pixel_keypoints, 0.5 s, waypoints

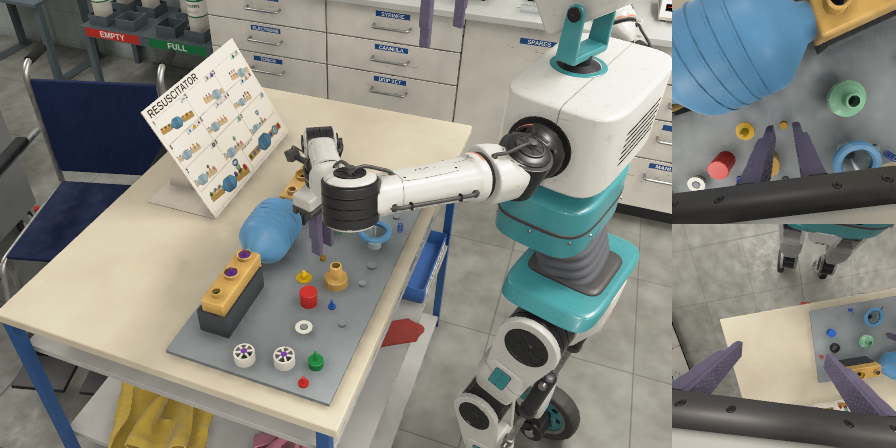R 241 -436 1463, 1 77 64, -64 49 -59, 128. L -29 44 1403, 1 77 64, 59 -51 62, 27. Base. Camera 984, -1 -77 -64

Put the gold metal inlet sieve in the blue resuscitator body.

R610138500 L485480512492535512479553512 B500500500
